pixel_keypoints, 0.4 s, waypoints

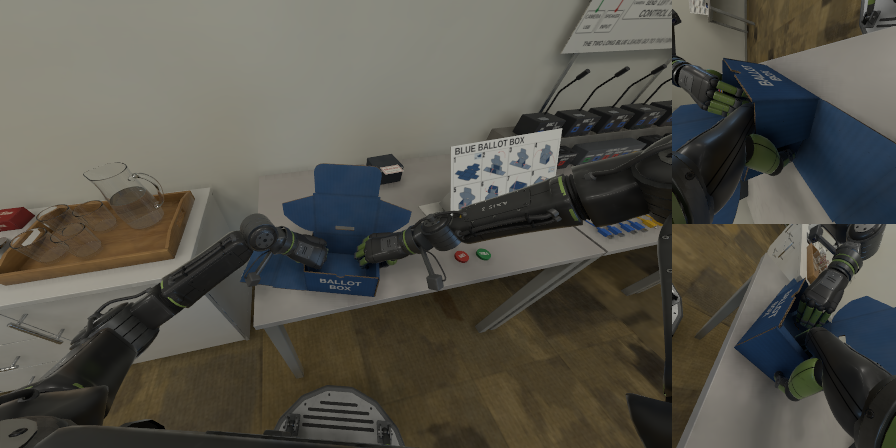R 107 115 625, -3 48 88, -100 -6 0, 19, tips 16 36 120, 21 67 124, 4 72 123, -12 74 122, -27 77 110. L -63 101 657, 5 17 98, -93 -35 11, 0, tips 16 -33 123, 21 -46 124, 4 -43 123, -12 -47 122, -27 -48 109. Base. Head 3 46. Camera 572, 0 -69 -72

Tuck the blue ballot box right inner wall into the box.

R549536501542560501535560500t501520494i499482496m501487499r500489500l500488500 L472549500476549500482553500t502468485i497519490m501505496r500500500l500500500 B500500500
